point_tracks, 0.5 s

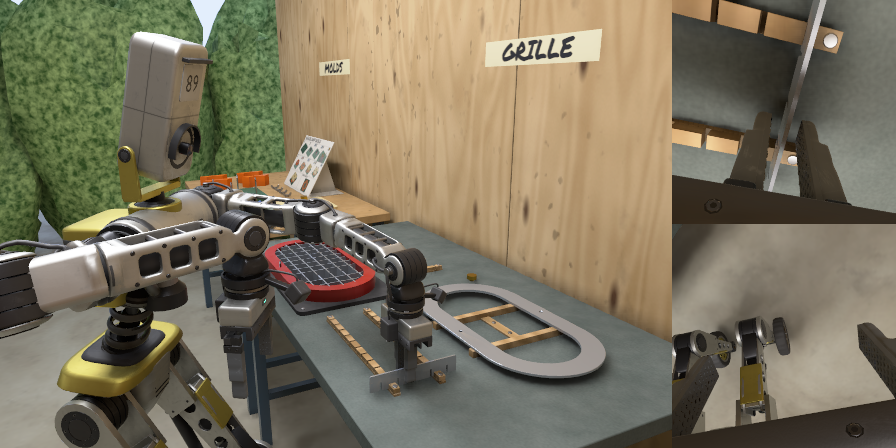R -123 214 789, 4 96 27, -18 27 -95, 110. L 131 277 992, 4 96 27, 38 24 -90, 21. Base. Camera 569, -4 -96 -27
0: (246.4, 291.5, 0.757)
1: (266.0, 344.5, 0.851)
2: (237.8, 390.4, 0.727)
10: (404.5, 311.6, 0.960)
11: (410.1, 375.3, 0.973)
12: (399.3, 364.7, 1.010)
base: (0.000, 0.000, 0.000)

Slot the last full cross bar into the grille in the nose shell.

10: (404.5, 308.9, 0.958)
11: (407.2, 369.9, 0.981)
12: (401.9, 364.8, 0.999)
